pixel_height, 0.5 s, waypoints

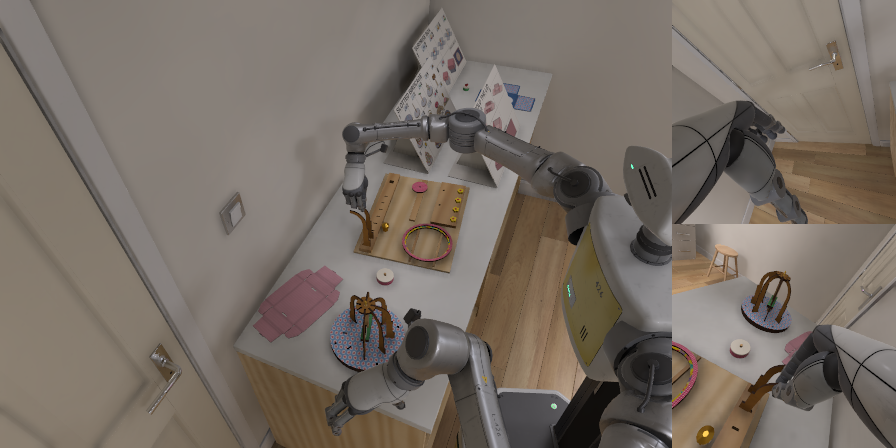R 4 1137 1149, 13 99 -5, -32 0 -95, 0, tips 18 44 134, 18 58 135, 7 47 74, -11 43 66. L -7 895 378, 0 100 0, 98 0 22, 104, tips 9 10 133, 25 -112 135, 6 -113 135, -11 -113 131. Base. Camera 1310, -5 73 69, 100 7 0

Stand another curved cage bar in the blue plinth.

R361201192t503527488i505474487m500500494r500501496 L366407414500500500500 B500500500
